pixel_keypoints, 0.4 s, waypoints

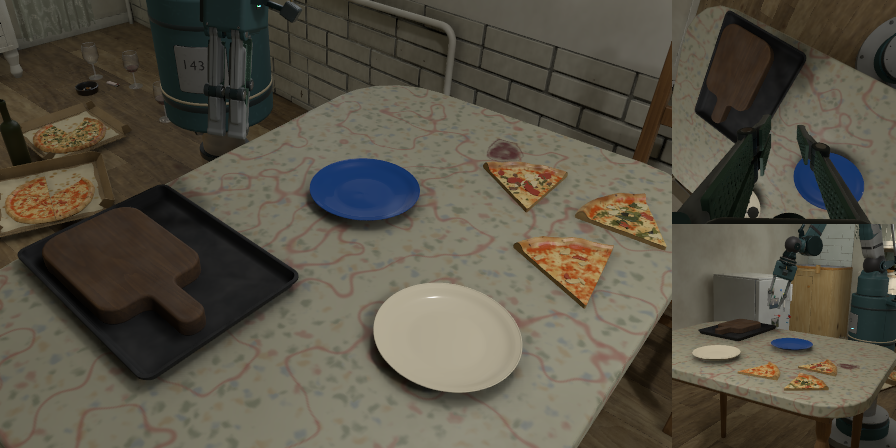R -163 -169 1003, -9 92 38, 22 -35 91, 44. Camera 652, 0 -80 -60

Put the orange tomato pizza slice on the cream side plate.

R447242509446362510442352496
